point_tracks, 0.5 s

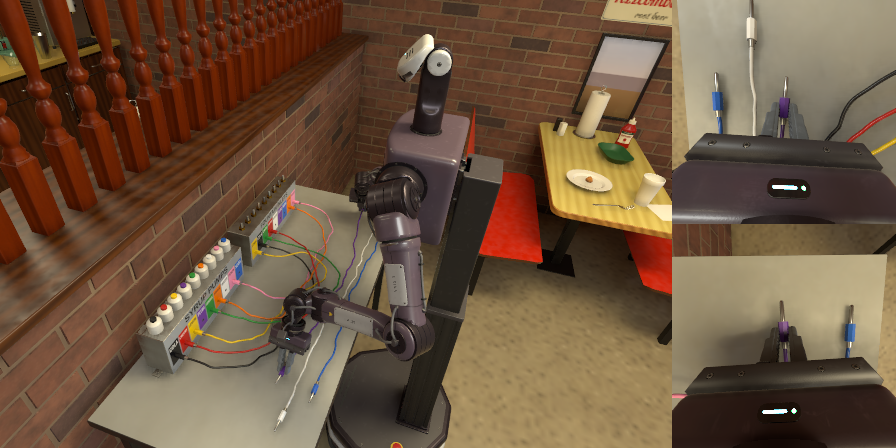R 120 -71 1881, 5 49 87, 97 17 -15, 13. L -150 416 1213, -21 95 23, -92 -27 29, 13. Base. Camera 1878, 5 -80 -60
0: (361.8, 192.5, 1.776)
1: (358.2, 206.6, 1.883)
2: (365.4, 207.8, 1.878)
10: (290.8, 329.8, 1.186)
11: (278.0, 364.8, 1.217)
12: (288.1, 369.1, 1.208)
base: (0.000, 0.000, 0.000)

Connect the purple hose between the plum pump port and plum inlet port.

0: (352.0, 186.2, 1.717)
1: (346.0, 201.6, 1.821)
2: (350.6, 201.4, 1.823)
10: (282.2, 313.7, 1.166)
11: (267.4, 346.6, 1.206)
12: (271.9, 350.8, 1.196)
